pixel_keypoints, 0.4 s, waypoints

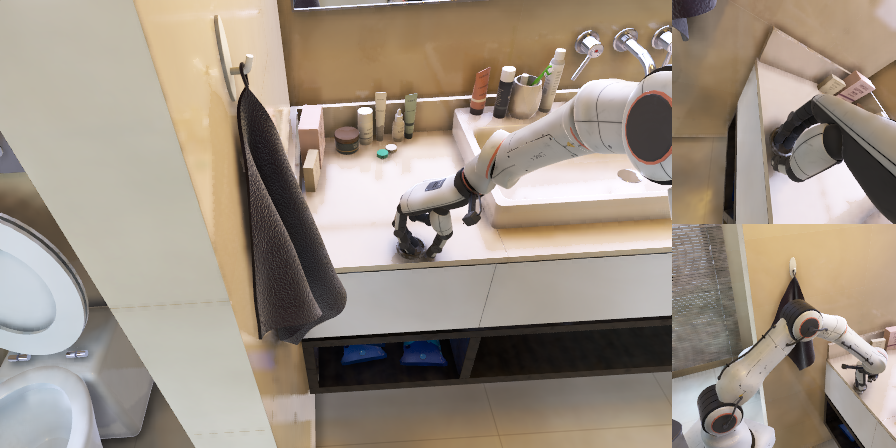R 188 51 1034, 8 74 67, -86 -29 42, 22, tips 22 44 176, 33 87 177, 9 88 177, -14 57 94, -30 56 85. Camera 1572, -4 -73 -68

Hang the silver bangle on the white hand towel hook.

R587473502592538503577530500t500504500i500498501m500496500r500500500l500501500
